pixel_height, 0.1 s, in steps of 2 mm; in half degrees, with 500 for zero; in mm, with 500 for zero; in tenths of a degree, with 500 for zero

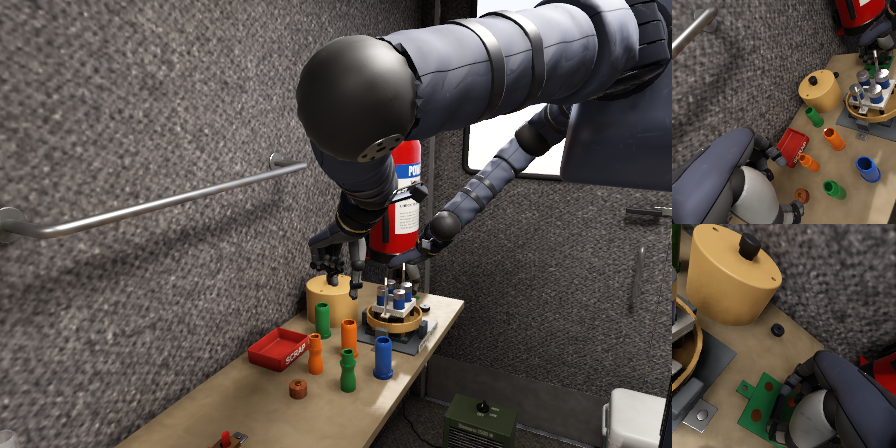R 165 525 1168, 0 100 0, -87 0 49, 18, tips 15 23 124, 15 69 125, 6 44 74, -10 40 66, -21 39 60. L 8 328 769, 0 100 0, 52 0 -86, 29, tips 15 -17 124, 15 -77 125, 6 -44 74, -10 -40 66, -21 -39 60. Base. Camera 1305, 0 27 96, 100 2 0

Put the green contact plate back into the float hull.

R401293390500500500483t501510498i501487498m500500497r500500498l500500497 L343284489500500500501t500500500i500500500m500500500r500500500l500500500 B500500500
